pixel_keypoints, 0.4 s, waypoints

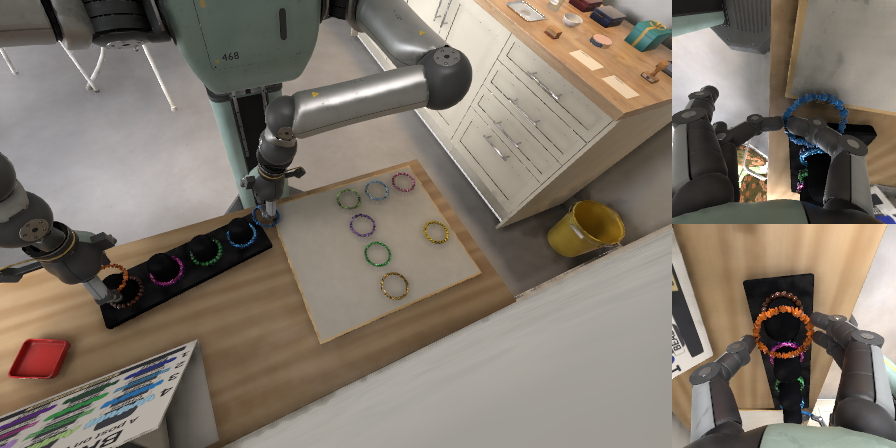R -445 105 597, -11 48 87, -53 -77 36, 65, tips 0 -42 145, 23 37 147, 0 41 146, -23 81 144. L -197 -48 802, -34 47 81, 42 85 -32, 3, tips 0 12 129, 23 -79 145, 0 -8 130, -23 -78 145. Base. Camera 713, 9 -50 -86

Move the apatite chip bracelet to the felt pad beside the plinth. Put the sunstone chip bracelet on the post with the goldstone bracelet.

R247554553287609549277566539t500514498i500490499m500489499r500500500 L432436513426483509422469512t500501500i500500500m500500500r500500500 B500500500
